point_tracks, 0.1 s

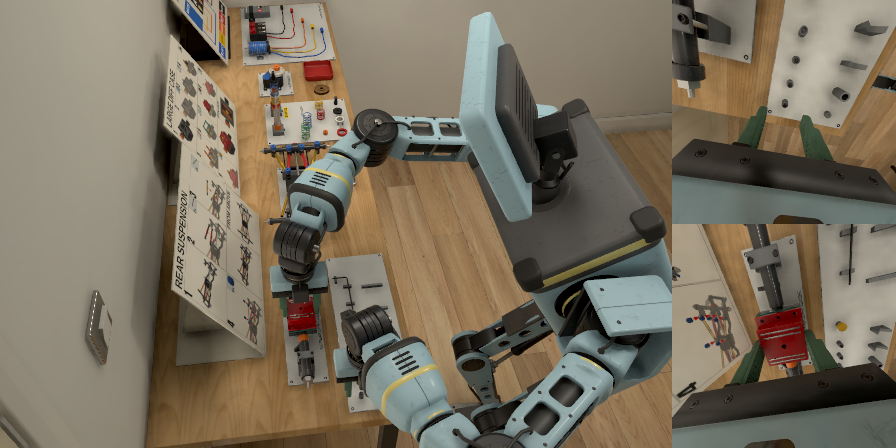R -75 178 1280, -1 70 72, 99 -9 10, 55. L 53 325 1199, -1 68 73, 99 -9 9, 46. Base. Camera 1147, 0 -68 -73
0: (297.4, 271.1, 1.194)
1: (281.8, 309.4, 1.277)
2: (317.3, 305.6, 1.284)
10: (364.2, 355.5, 1.112)
11: (378.2, 385.4, 1.202)
12: (345.1, 389.2, 1.196)
base: (0.000, 0.000, 0.000)

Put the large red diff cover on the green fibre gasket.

0: (297.7, 272.7, 1.198)
1: (284.4, 310.6, 1.281)
2: (315.1, 307.3, 1.287)
10: (364.1, 355.5, 1.112)
11: (378.2, 385.4, 1.202)
12: (345.1, 389.2, 1.196)
